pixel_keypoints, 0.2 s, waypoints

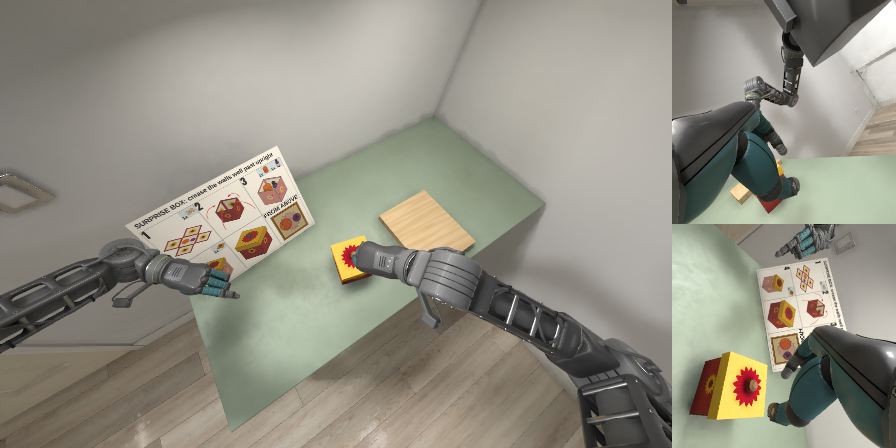R 86 82 548, 8 0 100, -98 -16 8, 22, tips 15 21 124, 15 72 125, 6 43 74, -10 40 66. L -257 169 535, 60 49 63, -77 17 61, 20, tips 15 -23 124, 15 -72 126, 6 -43 74, -10 -41 66. Base. Head 0 62. Camera 734, 0 -47 -88

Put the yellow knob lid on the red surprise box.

done
